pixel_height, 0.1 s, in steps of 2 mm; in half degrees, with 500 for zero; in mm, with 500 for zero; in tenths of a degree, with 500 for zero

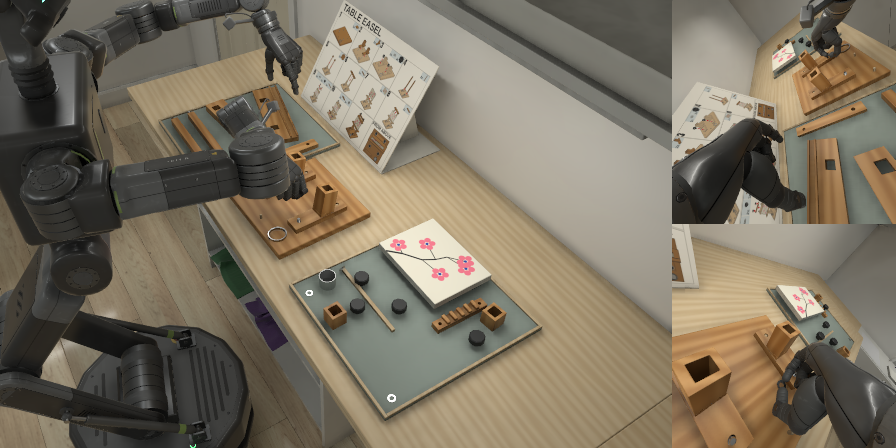R -113 957 1065, 1 100 2, 86 0 -52, 3, tips 18 33 106, 18 58 109, 6 44 67, -10 42 60, -22 41 54. L -141 874 1420, 0 100 0, -72 0 69, 56, tips 15 2 124, 15 -95 125, 6 -44 74, -10 -40 66, -22 -39 60. Base. Camera 1887, 0 70 71, 100 0 0

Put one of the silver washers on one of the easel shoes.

R273185463500486500497t500502499i500496498m500500500r500500500l501500499 L282082506500500500499t501500500i500499500m500500501r500500500l501500500 B500500500
